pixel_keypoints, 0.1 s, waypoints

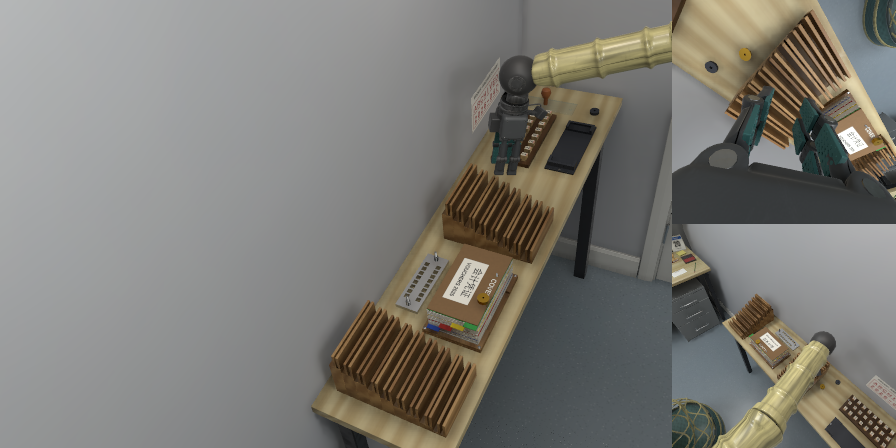R 404 -148 1660, 1 77 64, -2 64 -77, 37. Base. Camera 1317, -17 -70 -70

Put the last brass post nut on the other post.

R674331525662387521674403522 B500500500
